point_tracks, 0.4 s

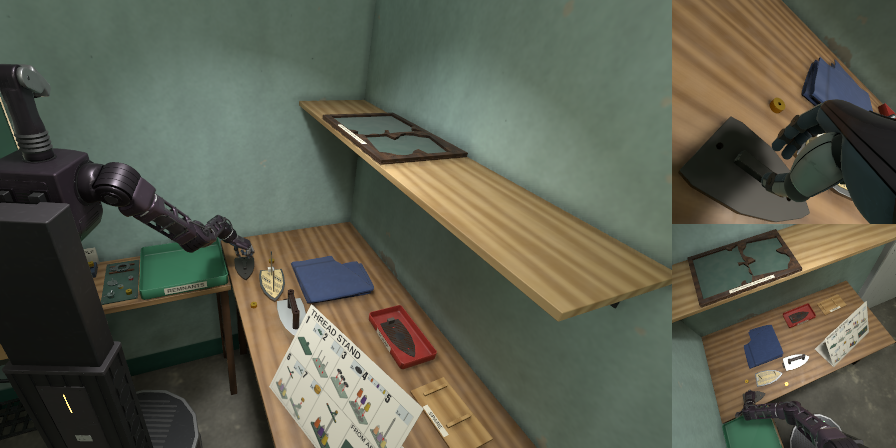R -402 140 1625, -8 85 51, 97 -6 25, 22, tips 13 22 105, 20 57 106, 6 57 105, -8 34 56, -18 33 50. Base. Camera 1048, 8 -85 -51
0: (241.5, 232.0, 1.563)
1: (237.8, 255.6, 1.620)
2: (247.8, 254.8, 1.630)
3: (0.013, 0.022, 0.105)
4: (0.020, 0.057, 0.106)
5: (0.006, 0.057, 0.105)
6: (-0.008, 0.034, 0.056)
7: (-0.018, 0.033, 0.050)
base: (0.000, 0.000, 0.000)

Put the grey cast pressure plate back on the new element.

0: (241.8, 234.3, 1.568)
1: (237.4, 257.7, 1.624)
2: (248.7, 256.8, 1.636)
3: (0.013, 0.019, 0.105)
4: (0.020, 0.060, 0.106)
5: (0.006, 0.060, 0.105)
6: (-0.009, 0.034, 0.055)
